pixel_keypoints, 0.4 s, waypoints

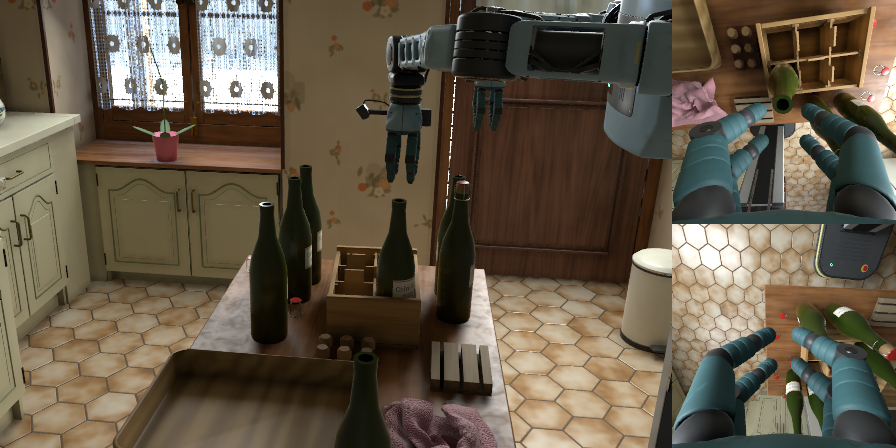R 341 -231 1623, -2 94 34, -7 34 -94, 14, tips 19 -15 131, 19 15 131, -19 15 131, -19 -15 131. L 127 -100 1362, -1 94 34, 20 -33 92, 33, tips 18 24 131, 19 -25 131, -19 -25 131, -19 25 131. Base. Camera 724, 1 -94 -34

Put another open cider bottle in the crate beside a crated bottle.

R654268499648345501650350497i500500500m500499500r500501500 L570327498568415497565425500t500501500i500500500m500500500r500500501 B521493500
